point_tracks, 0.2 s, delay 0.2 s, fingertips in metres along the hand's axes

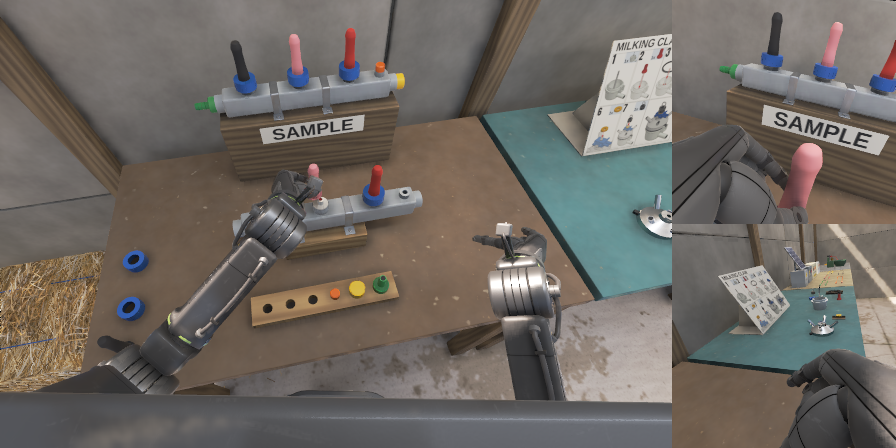R 316 20 607, -15 -26 95, 98 -16 10, 60, tips 13 -11 103, 13 88 104, 5 37 62, -9 33 55, -18 32 51. L -50 -80 648, 56 -10 82, 69 62 -39, 8, tips 12 -23 104, 13 -50 105, 6 -38 52, -9 -35 47, -18 -35 43. Base. Head 1 58. Camera 710, 0 -53 -85
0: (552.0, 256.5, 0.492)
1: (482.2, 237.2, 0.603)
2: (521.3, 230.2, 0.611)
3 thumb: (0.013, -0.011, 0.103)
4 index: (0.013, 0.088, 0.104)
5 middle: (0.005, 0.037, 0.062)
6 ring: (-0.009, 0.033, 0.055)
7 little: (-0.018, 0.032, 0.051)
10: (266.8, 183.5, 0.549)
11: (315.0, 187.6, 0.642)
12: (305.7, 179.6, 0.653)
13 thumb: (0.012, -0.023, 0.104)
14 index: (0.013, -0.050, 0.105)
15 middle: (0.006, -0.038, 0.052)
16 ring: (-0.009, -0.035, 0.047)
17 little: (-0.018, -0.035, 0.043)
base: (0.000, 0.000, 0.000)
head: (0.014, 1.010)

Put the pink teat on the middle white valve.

0: (551.9, 256.4, 0.492)
1: (482.1, 237.1, 0.602)
2: (521.2, 230.0, 0.611)
3 thumb: (0.013, -0.010, 0.103)
4 index: (0.013, 0.089, 0.104)
5 middle: (0.005, 0.036, 0.062)
6 ring: (-0.009, 0.034, 0.055)
10: (274.7, 186.5, 0.553)
11: (320.6, 189.3, 0.647)
12: (314.2, 183.6, 0.655)
13 thumb: (0.013, -0.033, 0.101)
14 index: (0.014, -0.041, 0.102)
